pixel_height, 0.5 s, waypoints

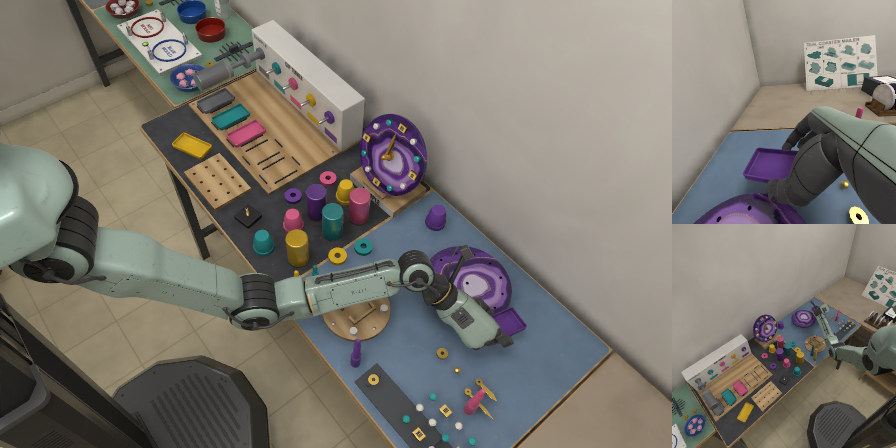R 380 1122 497, 61 76 23, 40 -4 -92, 33, tips 20 20 148, 20 92 150, 8 53 77, -13 50 68. Base. Camera 1210, 1 82 57, 100 -1 0

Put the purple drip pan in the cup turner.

R457277117495497504485t501516497i502485497m500500500r500500499 B500500500
